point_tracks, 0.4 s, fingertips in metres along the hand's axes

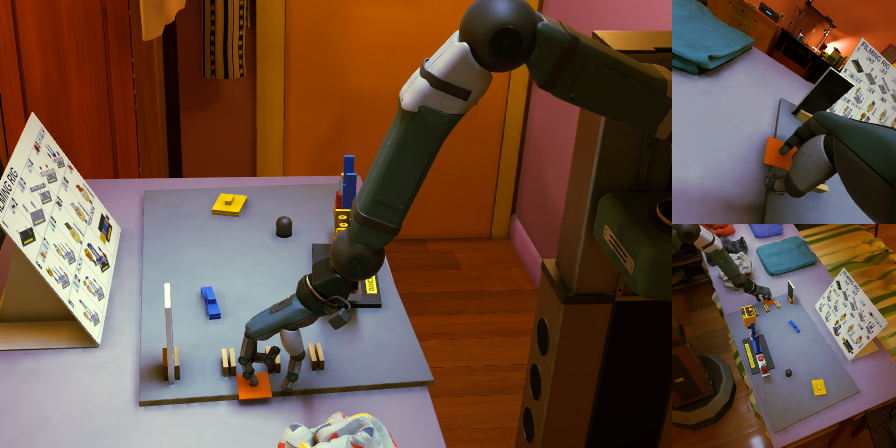R -97 228 1414, -6 94 34, -99 -11 13, 20, tips 15 22 124, 15 71 125, 6 43 74. Base. Camera 885, 4 -89 -46
0: (271.8, 304.2, 1.373)
1: (282.1, 381.0, 1.411)
2: (255.3, 377.5, 1.416)
3 thumb: (0.015, 0.022, 0.124)
4 index: (0.015, 0.071, 0.125)
5 middle: (0.006, 0.043, 0.074)
base: (0.000, 0.000, 0.000)

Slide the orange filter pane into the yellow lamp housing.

0: (271.8, 307.8, 1.368)
1: (283.0, 384.7, 1.406)
2: (255.8, 381.5, 1.411)
4 index: (0.015, 0.072, 0.126)
5 middle: (0.006, 0.043, 0.075)
